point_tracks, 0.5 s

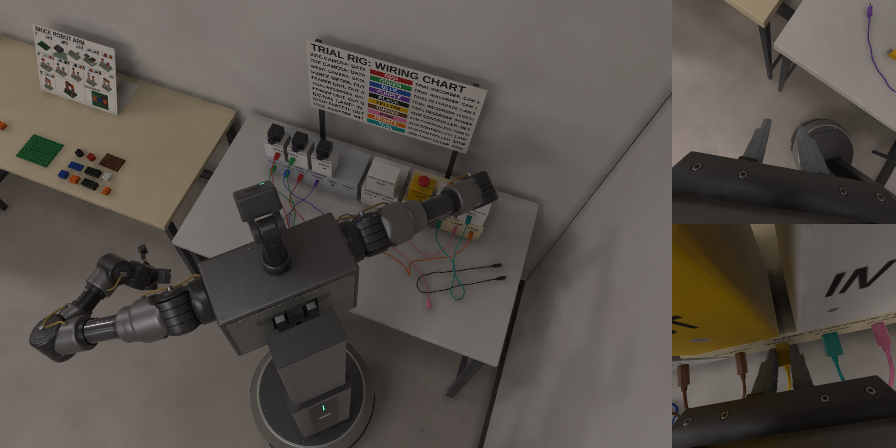R 334 -22 2058, 20 0 98, 93 32 -19, 17. L -586 177 1806, 2 11 99, 100 2 -2, 36. Base. Camera 1874, -1 -48 -88
0: (421.0, 216.7, 1.940)
1: (417.6, 215.7, 2.061)
2: (426.9, 218.8, 2.054)
10: (147.6, 274.9, 1.686)
11: (168.9, 275.7, 1.805)
12: (152.4, 275.4, 1.806)
base: (0.000, 0.000, 0.000)

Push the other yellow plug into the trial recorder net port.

0: (420.8, 217.1, 1.937)
1: (415.7, 215.6, 2.059)
2: (428.2, 219.8, 2.050)
10: (147.5, 275.0, 1.686)
11: (168.8, 275.8, 1.805)
12: (152.4, 275.5, 1.806)
